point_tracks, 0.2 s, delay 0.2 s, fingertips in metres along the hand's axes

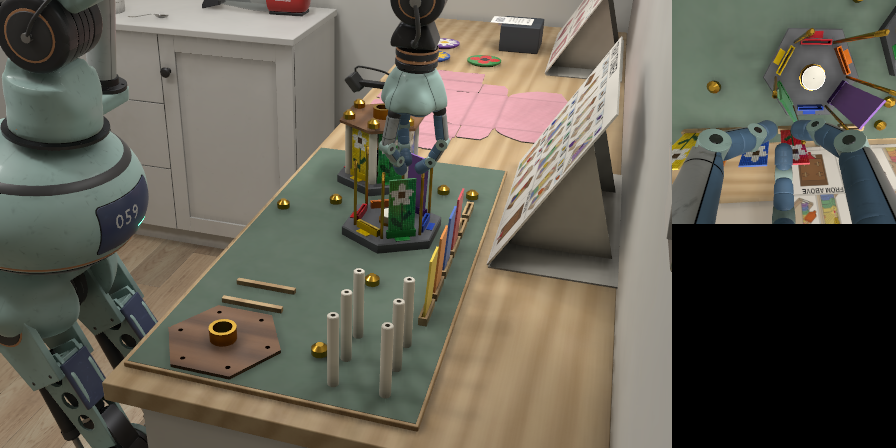R 110 -92 1201, -1 86 51, 75 -33 57, 17, tips 0 -16 146, 14 8 146, -14 8 146. Base. Camera 634, 0 -89 -46
0: (413.8, 85.2, 1.140)
1: (400.0, 165.0, 1.191)
2: (417.2, 158.0, 1.211)
3 thumb: (0.000, -0.016, 0.146)
4 index: (0.014, 0.008, 0.146)
5 middle: (-0.014, 0.008, 0.146)
base: (0.000, 0.000, 0.000)

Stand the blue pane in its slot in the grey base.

0: (452.1, 94.4, 1.094)
1: (437.0, 178.5, 1.140)
2: (455.0, 171.2, 1.162)
3 thumb: (0.000, -0.017, 0.146)
4 index: (0.015, 0.009, 0.146)
5 middle: (-0.015, 0.008, 0.146)
